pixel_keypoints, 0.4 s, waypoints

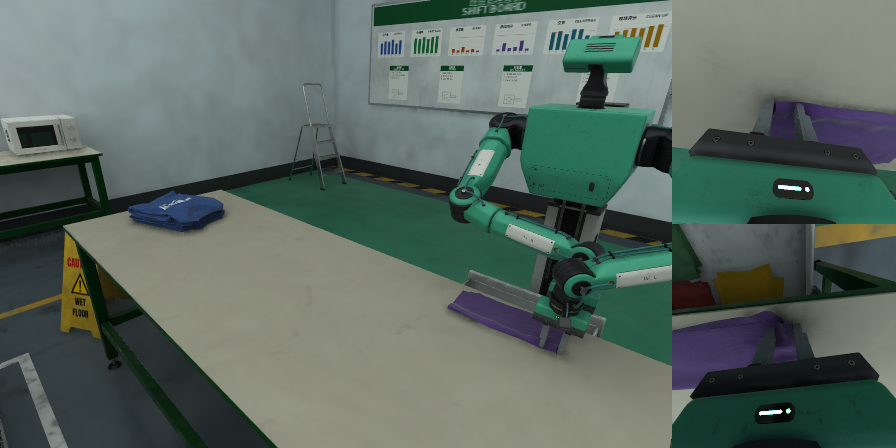R 615 278 1046, -10 93 35, 75 29 -59, 28. L 546 307 973, 2 89 46, -76 -29 58, 30. Base. Camera 1459, 0 -93 -37

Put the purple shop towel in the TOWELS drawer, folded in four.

R734593504713646501727654508 L723623504702672501718683510 B500500500
